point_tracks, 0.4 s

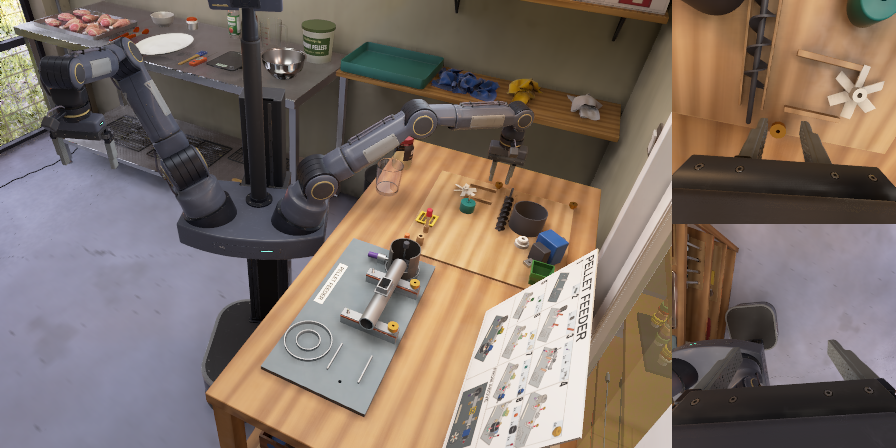R -603 -154 1204, -5 78 62, -100 -8 2, 110. L 531 -148 1601, -6 78 62, -95 -22 20, 40. Base. Camera 910, 5 -78 -62
0: (74.8, 115.2, 1.129)
1: (114.8, 162.3, 1.203)
2: (62.3, 158.1, 1.205)
10: (508.5, 144.8, 1.527)
11: (489.0, 175.5, 1.607)
12: (507.9, 179.3, 1.595)
base: (0.000, 0.000, 0.000)

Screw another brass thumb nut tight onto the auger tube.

0: (75.0, 115.1, 1.129)
1: (114.9, 162.2, 1.203)
2: (62.4, 158.0, 1.205)
10: (510.8, 143.6, 1.543)
11: (491.3, 174.3, 1.621)
12: (510.0, 177.3, 1.613)
